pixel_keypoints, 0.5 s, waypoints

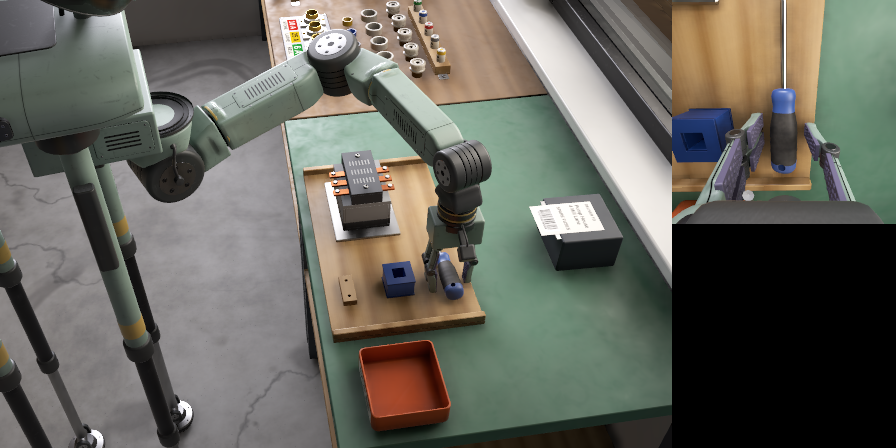R 199 90 1329, 2 73 69, 99 -11 8, 52. Base. Camera 1012, -1 -72 -69

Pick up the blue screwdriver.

R617501500597577501625572499 B500500500
